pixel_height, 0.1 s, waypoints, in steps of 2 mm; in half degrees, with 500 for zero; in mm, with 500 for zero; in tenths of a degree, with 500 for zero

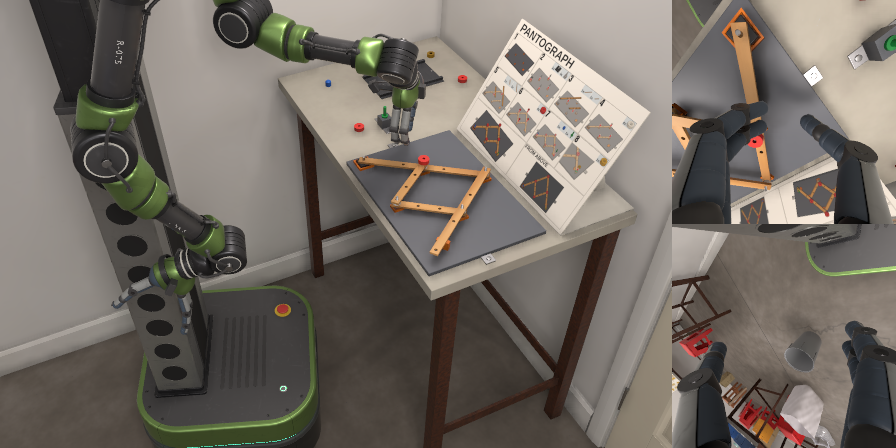R -429 1151 961, -52 85 -14, 85 52 -1, 126, tips 0 -75 146, 12 74 147, -12 74 147. L 121 987 1346, 0 100 0, 36 0 93, 36, tips 0 27 145, 12 -26 147, -12 -26 146. Base. Camera 1869, -3 69 73, 100 4 0

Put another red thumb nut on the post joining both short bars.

R152313359501500499500 L382116440500447501500t500500500i500500500m500500500 B500501500
